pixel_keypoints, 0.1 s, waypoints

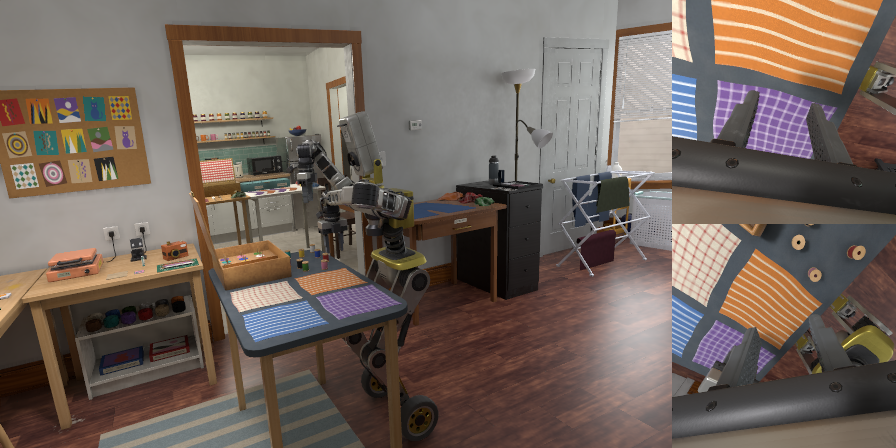R -122 -110 1788, 7 97 21, 28 -22 93, 50. L -6 102 1655, 8 97 22, 91 -15 38, 50. Base. Camera 1416, -7 -97 -21

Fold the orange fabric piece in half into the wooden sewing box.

R471433503469476505477472502 L496497500505537501490541501 B501500500
